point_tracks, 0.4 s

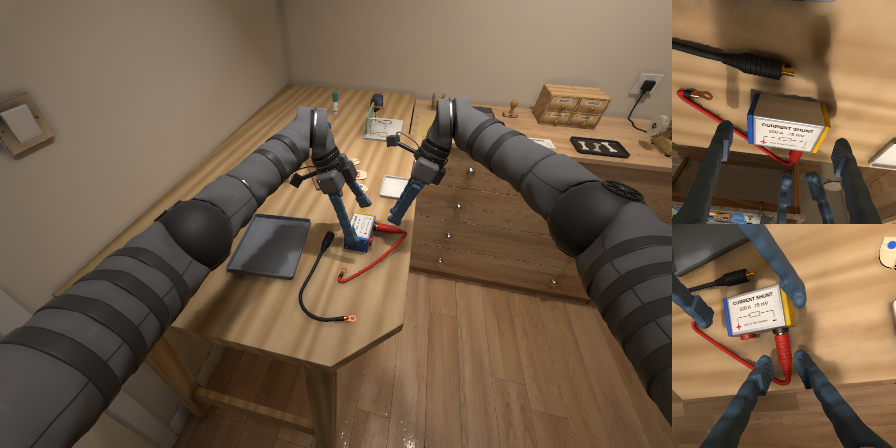R 151 -24 767, -35 76 55, 27 -48 84, 27. L 56 -9 762, 43 74 52, 27 -65 71, 124. Camera 564, 0 -74 -67
0: (419.9, 172.3, 0.702)
1: (394.6, 217.8, 0.748)
2: (396.6, 209.2, 0.787)
10: (337.3, 179.5, 0.699)
11: (364.0, 201.5, 0.813)
12: (350.9, 239.3, 0.711)

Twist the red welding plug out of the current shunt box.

0: (411.6, 185.4, 0.728)
1: (387.4, 229.1, 0.769)
2: (389.6, 220.8, 0.810)
10: (344.6, 191.9, 0.719)
11: (369.3, 211.9, 0.832)
12: (357.4, 249.9, 0.730)
